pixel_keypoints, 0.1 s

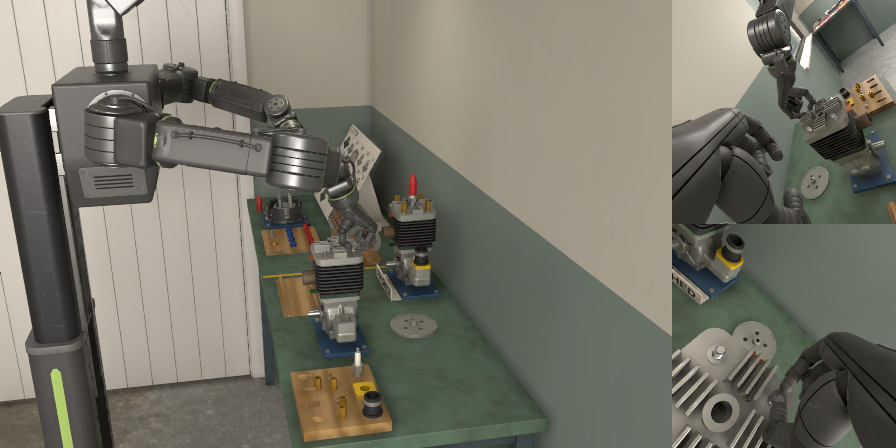R 40 59 1497, -22 93 29, 96 16 24, 4, tips 14 27 90, 16 50 91, 5 37 55, -8 35 48, -18 35 44. L -75 -114 1693, 18 98 7, -50 3 86, 18, tips 14 -18 90, 14 -60 91, 5 -36 62, -8 -34 55, -18 -32 50. Base. Camera 776, -2 -94 -34

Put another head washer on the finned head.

R530462500513538500521541499t501503500i500498500m500500500r500500500l500500500 L459357500464430502473428498t500500500i500500500m500500500r500500500l501500500 B500500500
